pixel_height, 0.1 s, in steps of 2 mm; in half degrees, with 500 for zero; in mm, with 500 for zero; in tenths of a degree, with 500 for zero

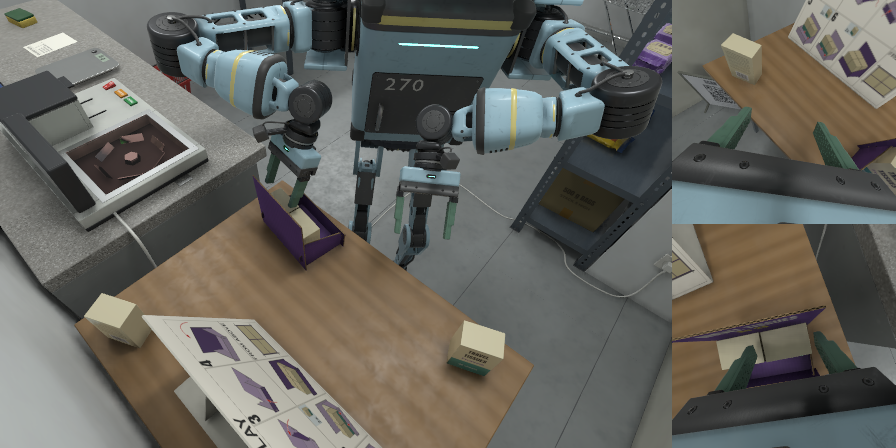R -101 624 580, -32 91 -25, -63 -1 77, 80. L 191 609 463, -9 66 -74, -99 0 13, 87. Base. Camera 1644, 2 79 62, 100 -3 0

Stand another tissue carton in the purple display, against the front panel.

R287177524500500500500 L421229518
